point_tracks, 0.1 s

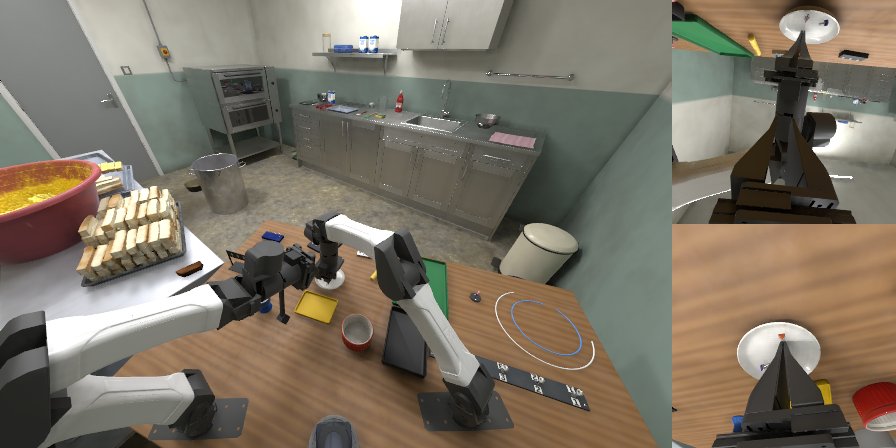R -7 179 809, -2 83 55, 91 24 -33, 2. L -63 131 632, 57 -22 79, -79 -41 46, 18. Camera 1508, 0 -79 -62
0: (333.7, 246.9, 0.742)
1: (330.4, 271.6, 0.813)
2: (335.9, 273.5, 0.805)
10: (280.0, 288.6, 0.537)
11: (307.7, 266.0, 0.640)
12: (317.7, 272.8, 0.623)

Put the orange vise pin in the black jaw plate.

0: (334.0, 246.2, 0.740)
1: (330.7, 271.0, 0.810)
2: (335.7, 272.8, 0.803)
10: (280.1, 288.5, 0.537)
11: (307.8, 266.0, 0.640)
12: (317.7, 272.8, 0.623)
